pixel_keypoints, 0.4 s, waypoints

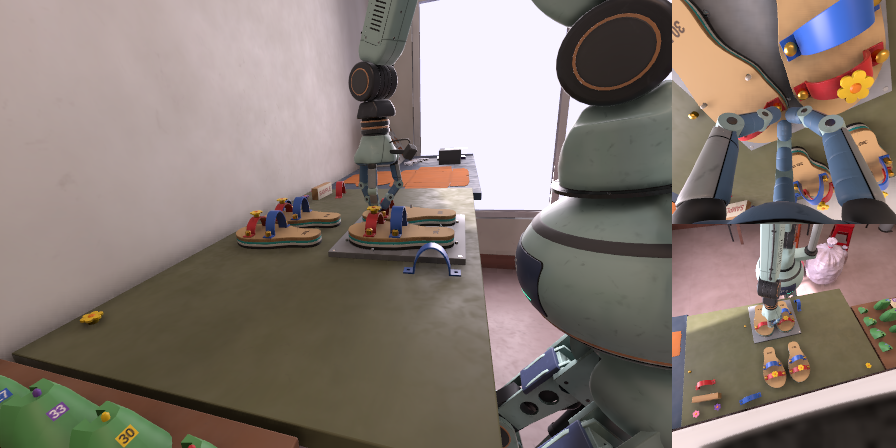R 94 -44 753, 8 95 29, -98 13 -15, 6, tips 0 -13 146, 9 6 146, -9 6 146. Base. Camera 254, -8 -95 -29

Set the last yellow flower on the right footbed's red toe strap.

R482391380501481387470484388t500484501i516509501m484509501 B500500500
